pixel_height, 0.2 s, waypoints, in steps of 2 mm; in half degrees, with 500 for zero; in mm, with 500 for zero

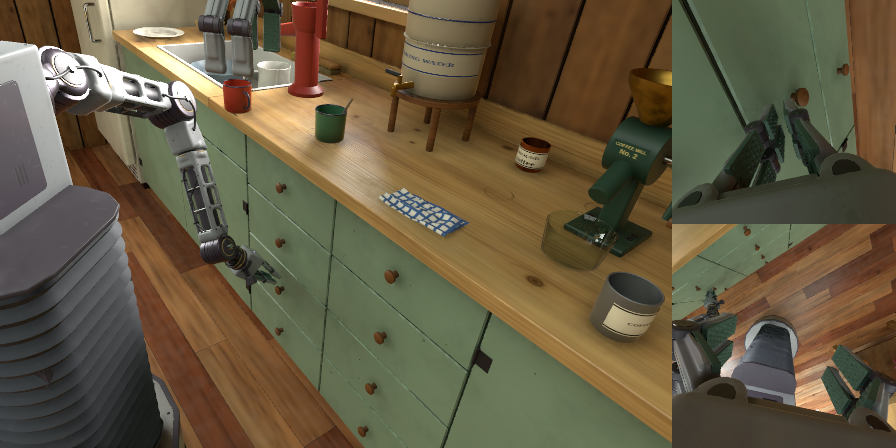R -96 143 568, 0 100 0, -13 0 -99, 112. L -132 923 1112, 57 70 44, -56 72 -42, 11. Camera 1366, 4 54 84, 100 -8 0

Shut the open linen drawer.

R245059612 L260274229500500500529
